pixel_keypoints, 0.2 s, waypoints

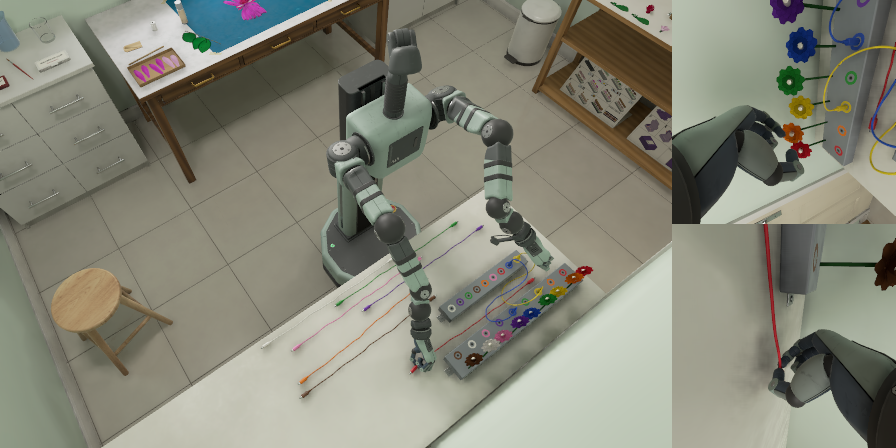R 260 464 1522, -44 79 43, 71 60 -37, 0, tips 14 30 91, 16 45 92, 6 37 60, -9 34 54. L 659 109 1504, 61 16 78, -38 -80 46, 12, tips 14 -22 90, 14 -57 92, 5 -37 63, -8 -34 56. Base. Camera 1570, -3 -50 -86

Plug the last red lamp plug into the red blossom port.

R595674496572706498578716496t501504498i501496498m500500497r500500498 L694553489701551490709568487t500500500i500500500m500500500r500500499 B500500500
